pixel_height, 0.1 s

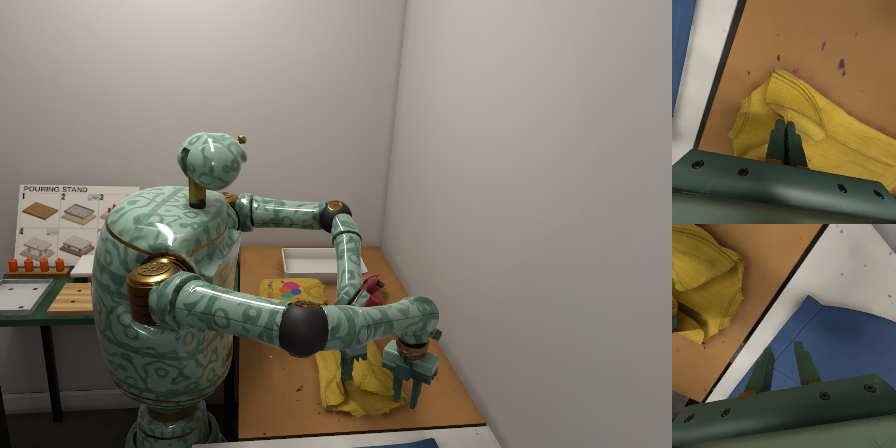R 203 747 967, 1 100 0, 86 0 -51, 29. L 80 805 1124, 2 100 2, -43 -1 90, 2. Base. Camera 878, 2 34 94, 100 -7 0

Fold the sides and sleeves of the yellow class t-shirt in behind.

L340370085500505499498 B500500500
